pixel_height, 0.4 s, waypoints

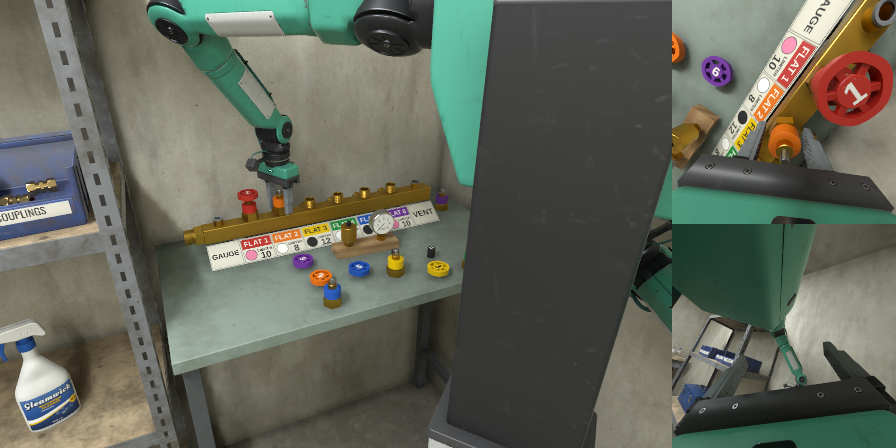R 326 277 664, -75 -60 28, 58 -41 70, 110. L -158 505 1119, 0 100 0, -74 0 67, 52. Base. Camera 609, -1 45 89, 100 2 0

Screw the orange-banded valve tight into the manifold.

R552186331500500500500 L280205104500400500500 B500500500
